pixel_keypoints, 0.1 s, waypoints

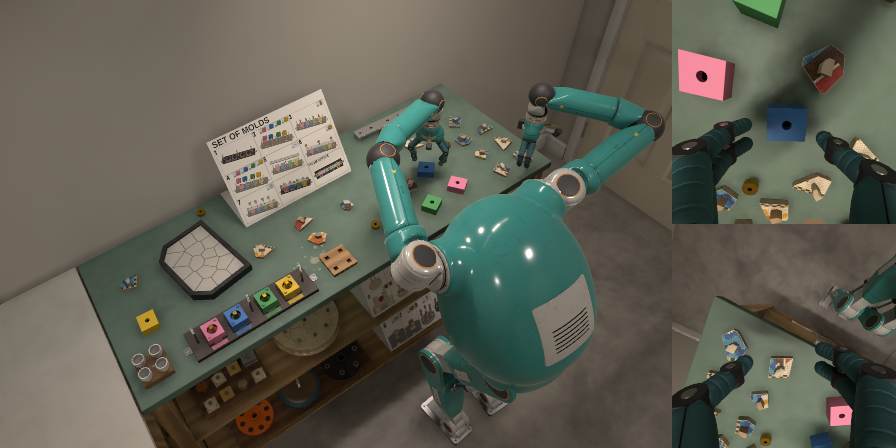R 612 -223 1760, 8 64 76, -42 71 -56, 67, tips 0 -43 145, 12 42 147, -12 42 147. L 309 -221 1840, 8 64 76, -98 -11 19, 70, tips 0 44 146, 12 -43 147, -12 -42 147. Base. Camera 1354, -7 -64 -76

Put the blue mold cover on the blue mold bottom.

R695351501691381502685410499t500500500i500500500m500500500 L592361501575400502605403501t500501500i500500500m500500500 B500500500
